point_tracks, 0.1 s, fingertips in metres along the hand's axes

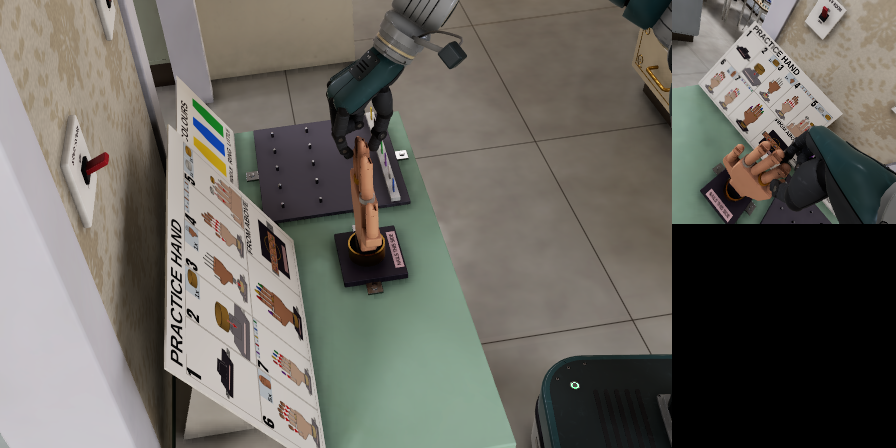R 35 -110 1119, 3 73 68, -91 30 -29, 13, tips 16 28 124, 16 66 125, 6 45 67, -10 42 58, -22 39 53. Base. Camera 905, -6 -72 -69
0: (358.8, 72.1, 1.038)
1: (369.9, 142.0, 1.124)
2: (349.0, 148.5, 1.115)
3 thumb: (0.016, 0.028, 0.124)
4 index: (0.016, 0.066, 0.125)
5 middle: (0.006, 0.045, 0.067)
6 ring: (-0.010, 0.042, 0.058)
7 little: (-0.022, 0.039, 0.053)
base: (0.000, 0.000, 0.000)

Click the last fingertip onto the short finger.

0: (358.5, 70.2, 1.036)
1: (369.8, 140.4, 1.123)
2: (348.4, 146.9, 1.113)
3 thumb: (0.016, 0.027, 0.124)
4 index: (0.016, 0.067, 0.125)
5 middle: (0.006, 0.044, 0.069)
6 ring: (-0.010, 0.039, 0.062)
7 little: (-0.021, 0.039, 0.059)
